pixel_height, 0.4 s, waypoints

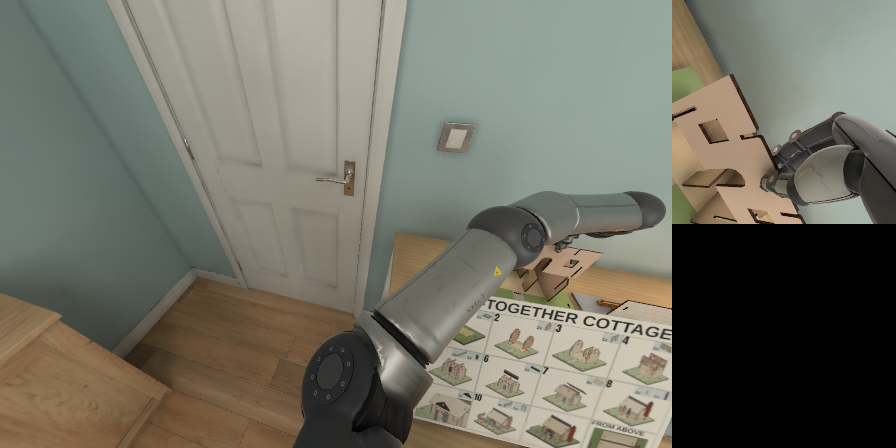R 563 414 401, 23 97 -7, 18 2 98, 0, tips 12 33 105, 20 46 105, 4 44 106, -9 36 47. Base. Head -75 40. Camera 631, 0 64 77, 100 0 0

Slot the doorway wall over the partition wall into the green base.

R554247210500500500501t500514495i500494498m500491495r500500500 B500500500 E501500
